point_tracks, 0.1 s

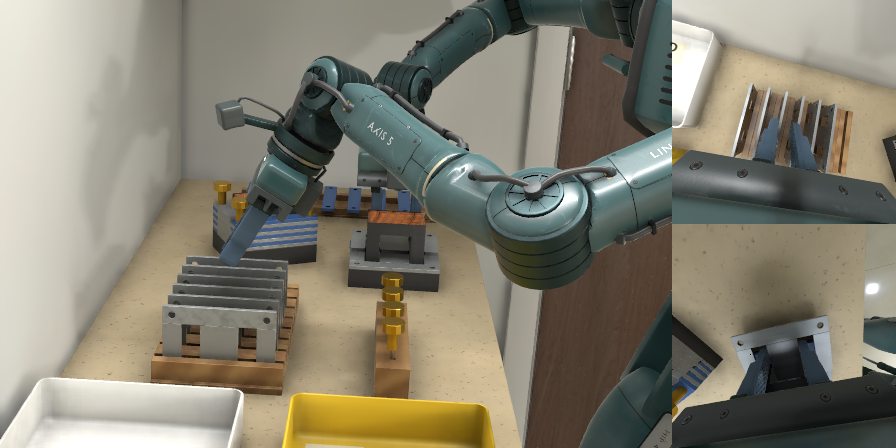R 82 14 1558, -4 95 32, 100 5 -2, 40. L -111 28 1219, -54 79 29, 3 -32 95, 17. Base. Camera 553, 5 -95 -32
0: (398.7, 149.5, 1.519)
1: (372.2, 231.8, 1.558)
2: (415.0, 234.0, 1.557)
10: (290.7, 159.2, 1.185)
11: (234.8, 242.5, 1.237)
12: (230.8, 254.2, 1.202)
base: (0.000, 0.000, 0.000)

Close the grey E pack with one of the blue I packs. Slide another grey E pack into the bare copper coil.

0: (398.4, 150.4, 1.515)
1: (376.2, 233.2, 1.554)
2: (410.3, 234.9, 1.553)
10: (290.9, 159.1, 1.185)
11: (235.0, 242.4, 1.237)
12: (231.0, 254.0, 1.202)
